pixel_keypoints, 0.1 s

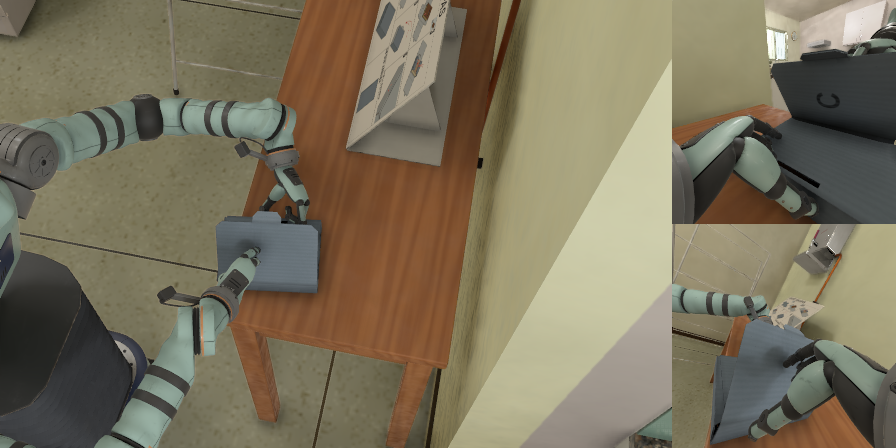R -166 78 1435, -3 -4 100, 66 -75 -1, 56, tips 12 -10 103, 13 80 106, 6 37 62. L -103 7 1544, -32 89 32, -81 -43 40, 60, tips 12 10 102, 13 -89 104, 5 -36 63. Base. Camera 2205, 1 -47 -89

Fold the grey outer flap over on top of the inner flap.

R404561513398586511423529514t500500500i500501500m500500500 L465421503432496500459518505t505496501i494516503m500500500 B500500500
